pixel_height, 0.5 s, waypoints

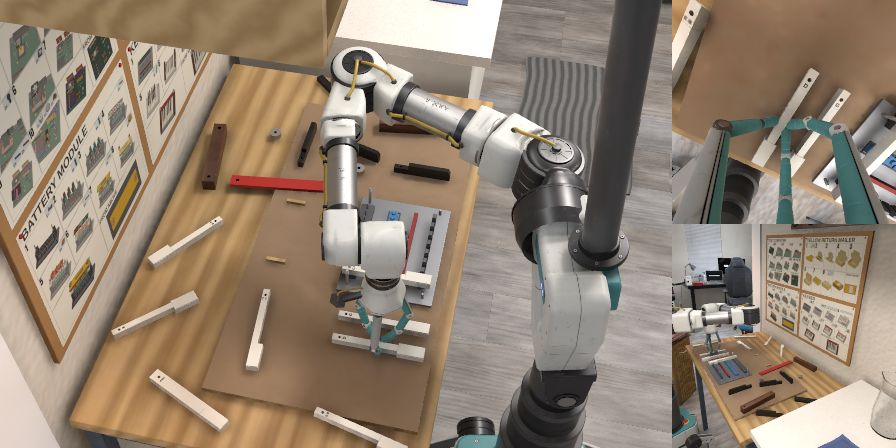R 65 1484 949, 0 100 0, 23 0 97, 8, tips 0 -15 199, 5 7 198, -5 7 197. Base. Camera 1513, -1 77 64, 100 1 0

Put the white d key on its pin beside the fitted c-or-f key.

R381312092500500500492t500512496i493493496m507492496 B500500500
